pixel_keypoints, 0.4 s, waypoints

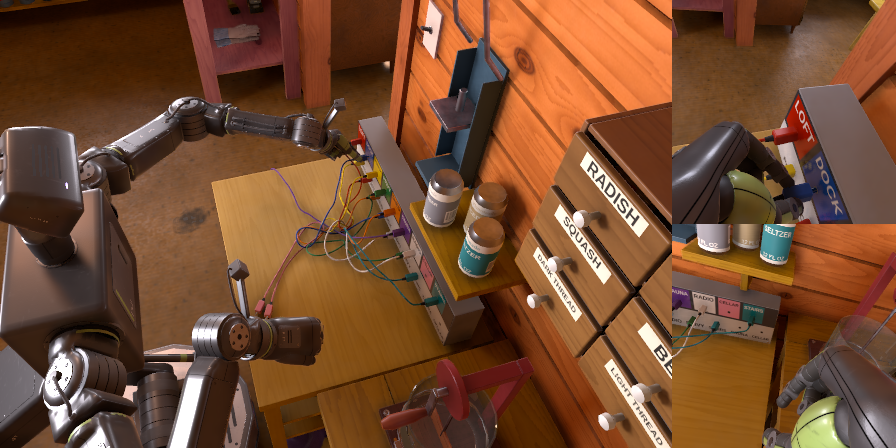R -64 197 954, -3 29 96, 100 -3 4, 12, tips 15 28 125, 15 65 125, 6 44 74, -10 41 66, -22 39 59. L 57 -185 1454, 72 49 49, 23 50 -83, 2, tips 15 -34 125, 16 -57 126, 7 -45 63, -10 -44 56, -22 -42 51. Base. Camera 1125, 1 -62 -78

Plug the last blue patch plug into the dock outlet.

R461653500454664500474662501t500499500i499501500m500500500r500500500l500500500 L489359500522399502521396498t504467485i506533482r500501500l500500500 B500500500
